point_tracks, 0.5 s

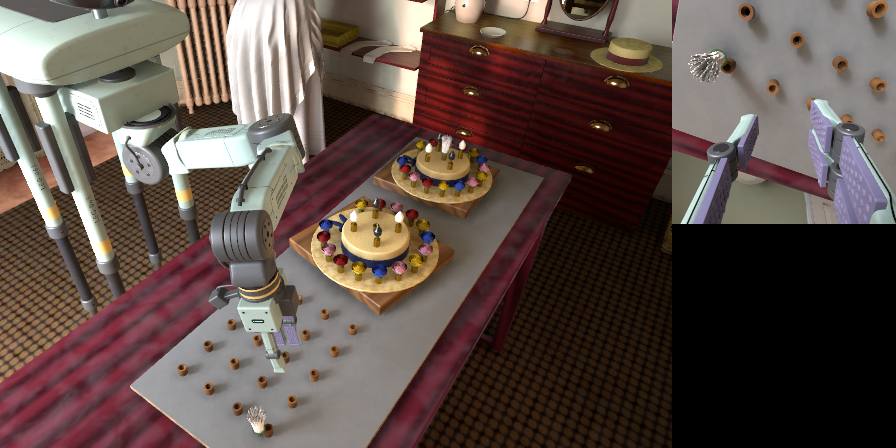R -88 207 827, 15 78 61, 14 -63 77, 43. Base. Camera 1639, 1 -78 -63
0: (264.2, 298.6, 0.754)
1: (277.3, 364.7, 0.803)
2: (285.6, 333.5, 0.851)
base: (0.000, 0.000, 0.000)

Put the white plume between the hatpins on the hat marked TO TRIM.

0: (231.3, 344.7, 0.710)
1: (247.8, 412.0, 0.758)
2: (257.5, 376.2, 0.807)
